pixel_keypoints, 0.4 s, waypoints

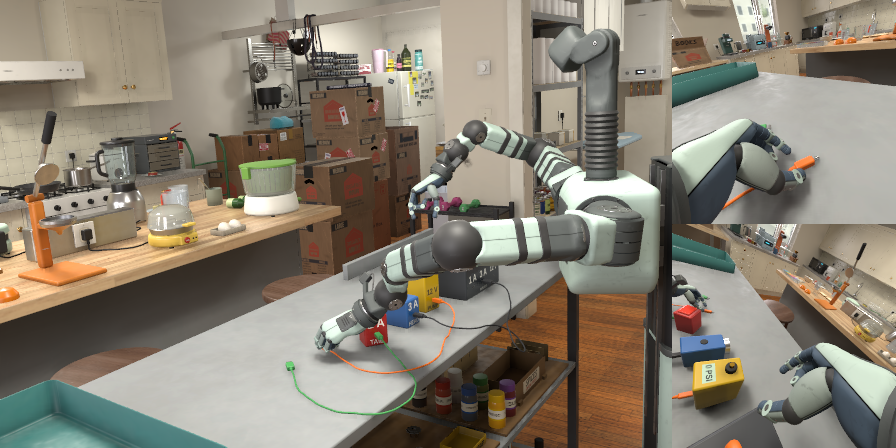R 241 -25 1761, 3 99 -17, -99 6 15, 29, tips 12 11 104, 13 68 106, 5 37 62, -9 34 56. L -19 269 1449, -26 66 71, 87 -15 46, 14, tips 13 -20 104, 13 -58 105, 5 -36 62, -8 -34 55. Base. Camera 573, -7 -98 -20

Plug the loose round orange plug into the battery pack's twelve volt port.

R584421500597484500576485500t501500500i500500500m500500500r500500500 L503639509494681507483685509t500497499i500504499m500500500r500501500 B500500500
